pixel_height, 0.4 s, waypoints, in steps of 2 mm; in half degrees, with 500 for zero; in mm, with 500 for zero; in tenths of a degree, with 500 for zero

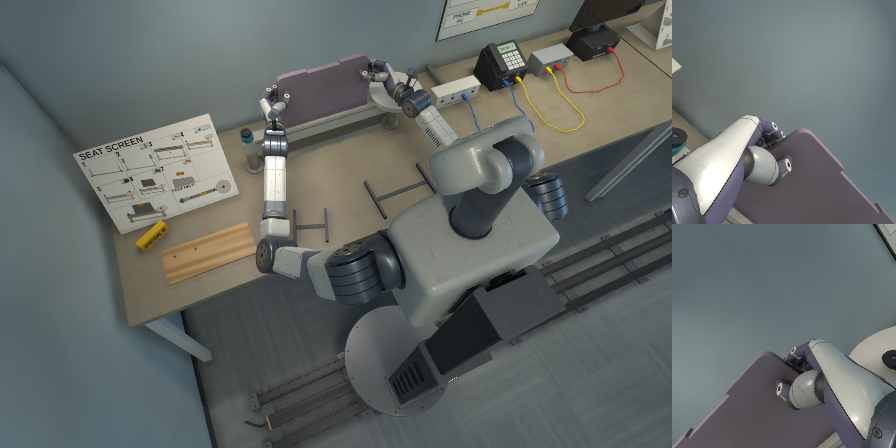R 91 867 1072, -98 7 21, 21 -4 98, 15, tips 16 46 120, 20 76 125, 4 75 125, -12 78 121, -28 84 109. L -154 868 966, 53 7 84, 84 3 -54, 14, tips 16 -46 120, 21 -75 125, 4 -74 125, -13 -77 121, -28 -81 109. Base. Camera 1962, 1 87 49, 100 -1 0

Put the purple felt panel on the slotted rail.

R360071547500501500486t502516493i501488498m501491497r500497500l500498500 L286093546500500500486t503486493i500511498m500510497r500503500l500503500 B500500500
